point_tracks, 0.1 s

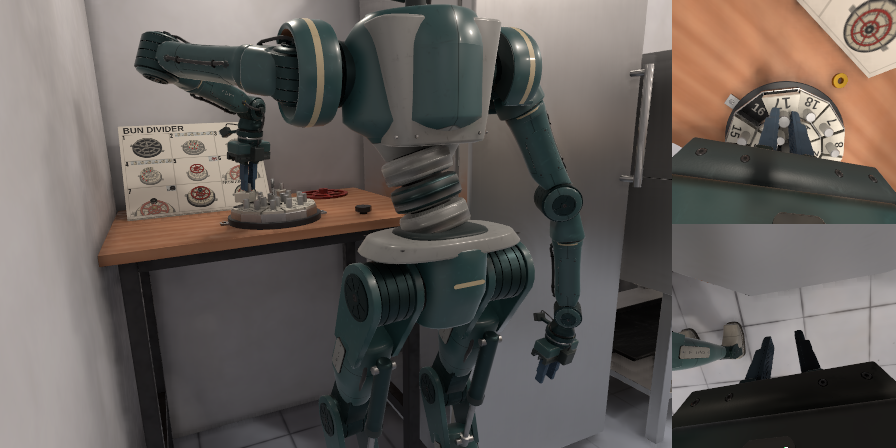R 564 408 1210, -7 90 43, 90 -13 41, 30. L -243 -107 1241, -10 93 34, 67 -19 72, 15. Base. Camera 1131, -4 -97 -22
0: (556.7, 339.4, 1.159)
1: (537.6, 377.1, 1.200)
2: (550.9, 372.1, 1.220)
10: (248.6, 141.0, 1.200)
11: (252.0, 183.5, 1.253)
12: (241.8, 185.1, 1.228)
base: (0.000, 0.000, 0.000)

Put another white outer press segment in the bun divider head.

10: (248.6, 141.9, 1.200)
11: (250.7, 184.6, 1.250)
12: (243.4, 185.8, 1.232)
